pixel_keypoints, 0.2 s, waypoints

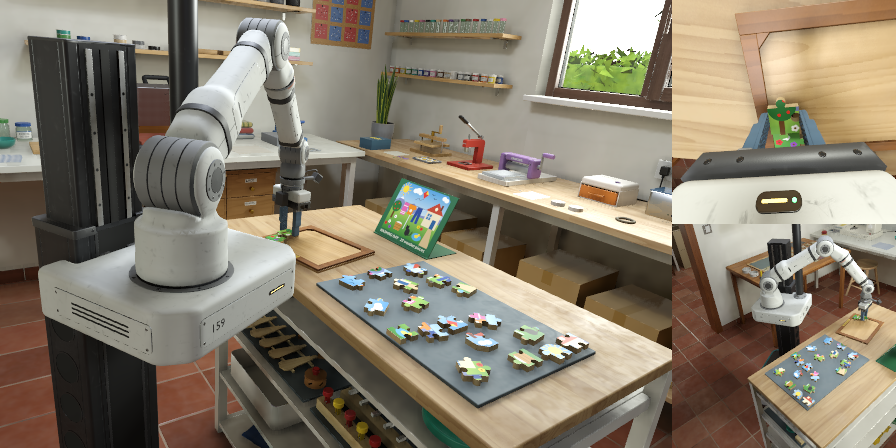R -133 15 1433, -8 95 31, 71 28 -65, 42. Base. Camera 507, 8 -95 -31

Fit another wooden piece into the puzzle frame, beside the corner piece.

R455449501447506499459514504 B500500500
